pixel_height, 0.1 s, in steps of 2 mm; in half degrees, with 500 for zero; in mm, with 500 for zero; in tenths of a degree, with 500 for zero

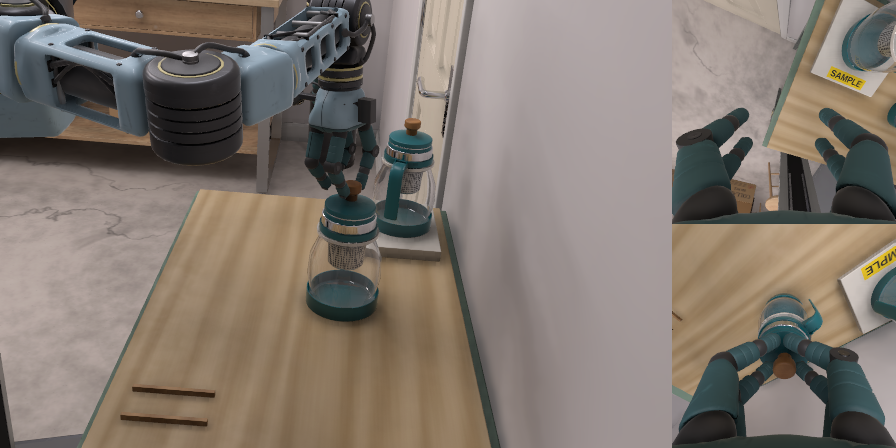R 39 422 952, 8 99 -7, 60 1 80, 2, tips 19 -11 128, 19 7 127, -19 19 130, -19 -18 131. L -2 401 1309, 0 100 0, 32 0 -95, 72, tips 19 44 131, 19 -44 131, -19 -44 131, -19 44 131. Base. Camera 1474, 3 46 89, 100 -7 0

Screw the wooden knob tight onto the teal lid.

R346180525500561500505t500500500i500499500m500487495r500514495 L318088537500500500499i500500500m500500500r500500500 B500500500
